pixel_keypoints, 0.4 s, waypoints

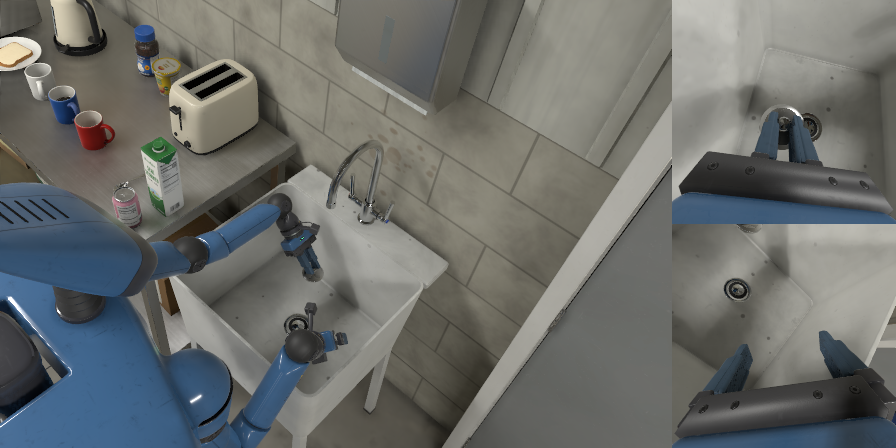R -28 314 1569, 22 17 96, 95 -27 -17, 94. L -72 133 1827, 42 84 36, -63 55 -55, 19. Camera 1670, 10 -64 -76

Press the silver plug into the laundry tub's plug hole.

L454575526465627525471622519
